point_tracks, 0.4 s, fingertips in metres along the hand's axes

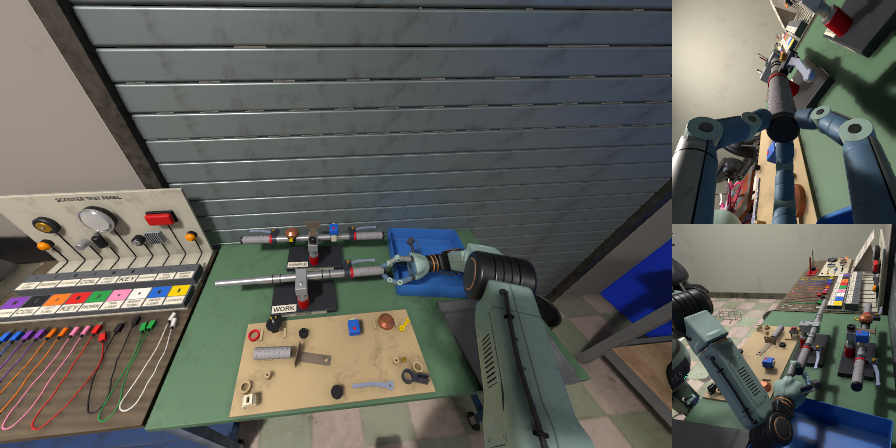R 171 161 785, -99 13 -3, 8 76 65, 23, tips 0 -21 145, 17 10 146, -16 10 145. Base. Camera 740, 0 -77 -64
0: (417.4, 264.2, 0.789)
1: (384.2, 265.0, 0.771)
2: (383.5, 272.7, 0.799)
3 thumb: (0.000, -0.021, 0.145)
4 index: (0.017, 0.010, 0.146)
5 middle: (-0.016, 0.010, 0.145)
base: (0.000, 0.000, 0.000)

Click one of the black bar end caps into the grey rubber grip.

0: (416.7, 264.3, 0.789)
1: (383.6, 264.8, 0.770)
2: (382.8, 273.3, 0.801)
3 thumb: (0.000, -0.024, 0.145)
4 index: (0.020, 0.011, 0.146)
5 middle: (-0.018, 0.012, 0.146)
base: (0.000, 0.000, -0.001)
